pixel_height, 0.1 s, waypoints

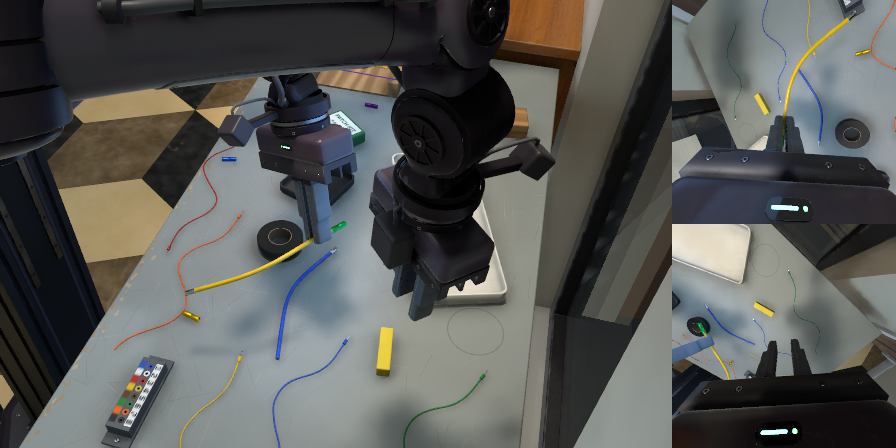R 73 497 397, -4 100 4, 46 6 -89, 19. L -18 562 542, 14 92 -37, -67 36 65, 4. Base. Camera 699, 0 71 70, 100 0 0

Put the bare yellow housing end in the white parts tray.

R413295203499500499500 L359198126509461519496 B500500500
